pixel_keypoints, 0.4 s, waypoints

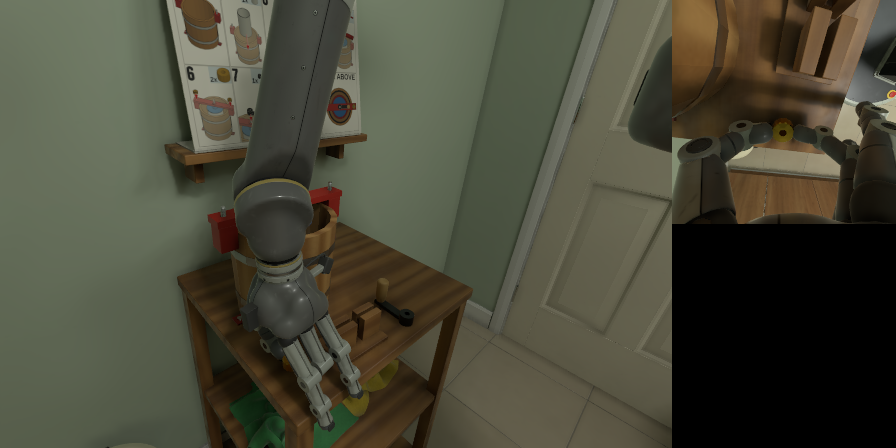R -69 219 519, 2 89 46, 76 28 -59, 23, tips 0 -25 157, 30 101 174, 0 21 160, -30 98 175. Base. Camera 438, 5 -90 -42

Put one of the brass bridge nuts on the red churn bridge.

R436568397445651429456666442t500505499i500495502m500492497r500498500 B500500500
